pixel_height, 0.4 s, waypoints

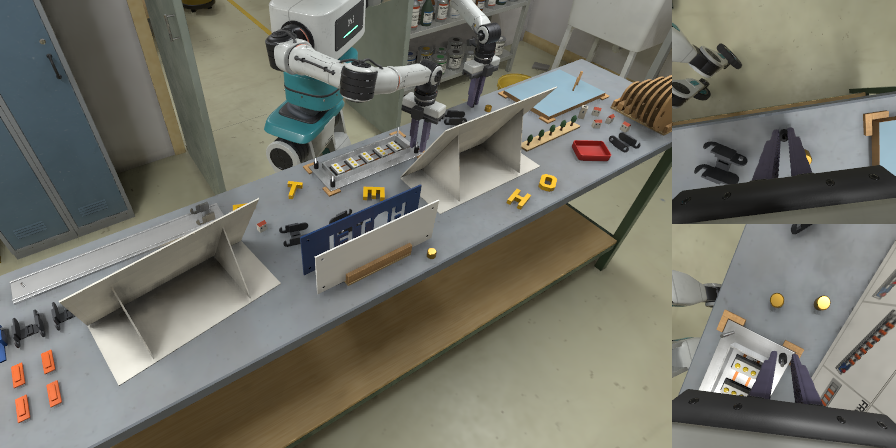R 264 905 1248, 0 100 0, 77 0 -64, 26. L 510 919 1541, 0 100 0, 86 0 51, 14. Base. Camera 940, 0 71 70, 100 1 0

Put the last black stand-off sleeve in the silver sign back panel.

R417145035500501499498 L473097037500500500486 B500500500
